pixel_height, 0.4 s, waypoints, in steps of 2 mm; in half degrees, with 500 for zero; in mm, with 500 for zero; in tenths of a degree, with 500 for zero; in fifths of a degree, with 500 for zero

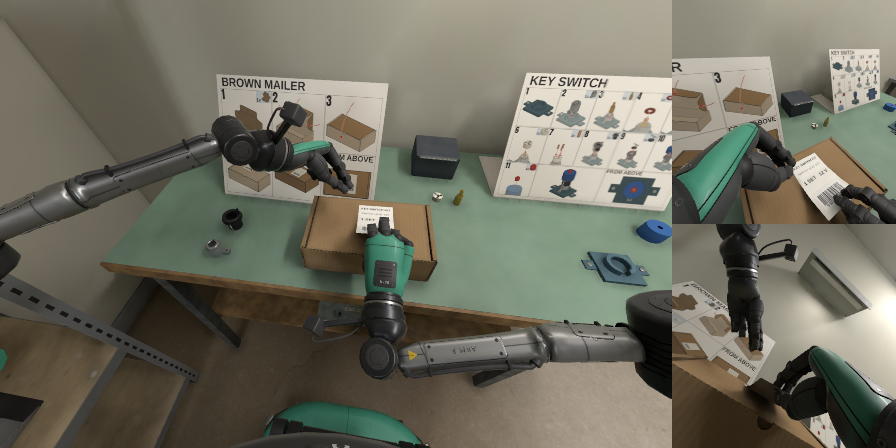R 72 395 312, 12 45 88, 6 -89 45, 0, tips 15 40 123, 23 51 125, 6 52 124, -10 43 56, -22 41 51. L 11 348 397, 61 77 -21, -32 0 -95, 0, tips 15 -42 124, 24 -50 126, 6 -50 125, -10 -41 61, -21 -40 55. Base. Head 9 43. Camera 1309, -1 76 65, 100 2 0

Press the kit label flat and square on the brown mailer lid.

R376232457500500500500t500505498i499497499m500498499r500500500l501500501 L353187478t501497499i499502499m500501500r500500500l500500500 B500500500 E499500
